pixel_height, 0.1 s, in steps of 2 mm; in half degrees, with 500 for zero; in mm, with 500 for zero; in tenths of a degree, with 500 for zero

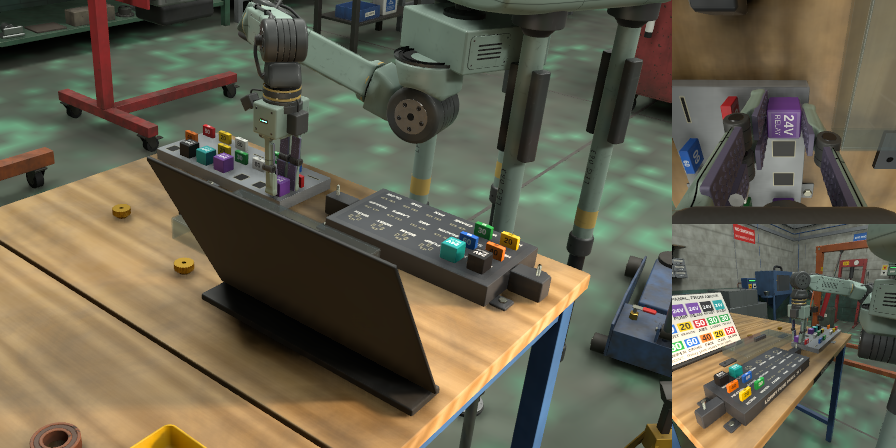R -66 582 1253, 0 100 0, -63 0 -78, 28. Base. Camera 1487, 3 47 88, 100 -5 0

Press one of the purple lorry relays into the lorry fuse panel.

R278180453500500500472 B500500500
